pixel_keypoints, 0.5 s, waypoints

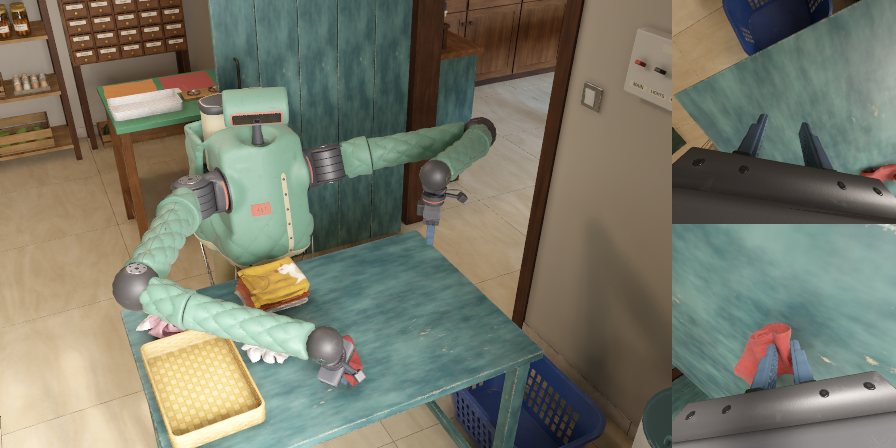R 24 391 1732, 24 52 82, -43 81 -39, 19. L 285 36 2025, 1 84 54, -20 53 -83, 44. Base. Camera 1282, -1 -84 -54

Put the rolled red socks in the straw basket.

R497701501511715501507729505 L595465500 B500500500
